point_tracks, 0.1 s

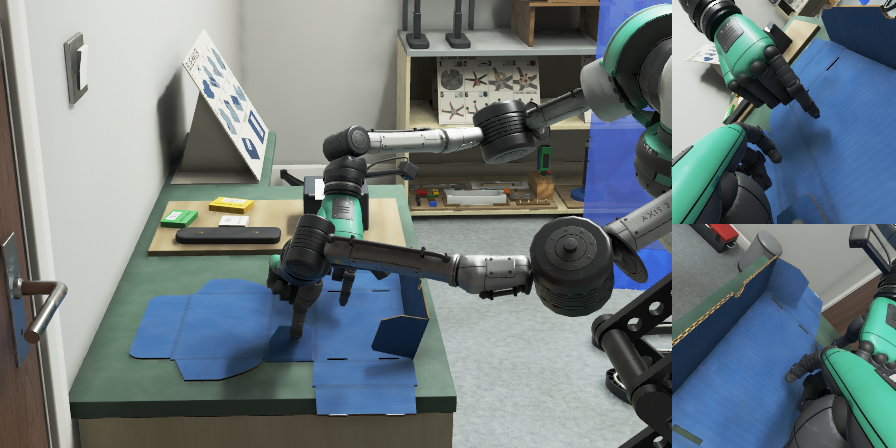R 12 94 1600, -10 93 36, 0 36 -93, 59, tips 15 -4 124, 15 95 125, 7 44 74, -10 40 66, -21 39 60. L -56 138 1497, -20 83 52, -1 52 -85, 41, tips 15 -8 116, 15 -86 118, 6 -43 74, -10 -40 66, -22 -39 60. Base. Camera 682, -1 -94 -35
0: (350.9, 211.9, 1.556)
1: (342.2, 272.7, 1.637)
2: (342.7, 293.9, 1.563)
3: (0.015, -0.004, 0.124)
4: (0.015, 0.095, 0.125)
5: (0.007, 0.044, 0.074)
6: (-0.010, 0.040, 0.066)
7: (-0.021, 0.039, 0.060)
10: (312.0, 249.7, 1.435)
11: (295.8, 329.6, 1.471)
12: (297.5, 304.4, 1.523)
13: (0.015, -0.008, 0.116)
14: (0.015, -0.086, 0.118)
15: (0.006, -0.043, 0.074)
16: (-0.010, -0.040, 0.066)
17: (-0.022, -0.039, 0.060)
base: (0.000, 0.000, 0.000)

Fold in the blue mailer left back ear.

0: (345.3, 199.2, 1.572)
1: (335.8, 263.3, 1.642)
2: (336.0, 278.6, 1.582)
3: (0.015, 0.007, 0.119)
4: (0.015, 0.083, 0.115)
7: (-0.022, 0.039, 0.060)
10: (316.2, 235.1, 1.428)
11: (299.9, 318.8, 1.456)
12: (301.7, 289.6, 1.520)
13: (0.013, 0.000, 0.125)
14: (0.015, -0.093, 0.126)
